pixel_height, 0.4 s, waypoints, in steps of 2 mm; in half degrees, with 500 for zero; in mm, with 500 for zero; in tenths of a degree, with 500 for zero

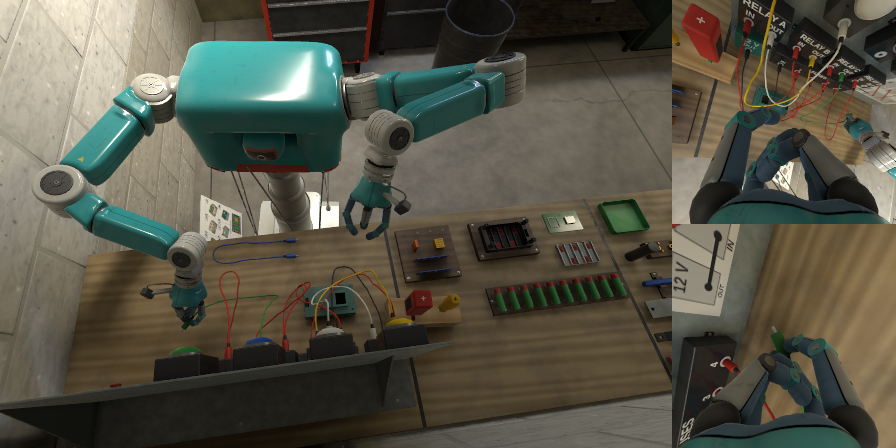R -366 905 146, -20 79 -58, 31 61 73, 0, tips 0 22 80, 9 0 122, 0 -7 98, -13 0 124. L 63 667 288, -18 80 -58, -24 -60 -76, 0, tips 0 -22 80, 15 0 123, 0 7 98, -15 0 123. Base. Camera 1860, 1 91 42, 100 -1 0

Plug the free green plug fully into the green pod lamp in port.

R186290514497474493500t500501505i483500489m500490489r514500493 L361231597t500499505i500500500m500509489r500500500 B500500500
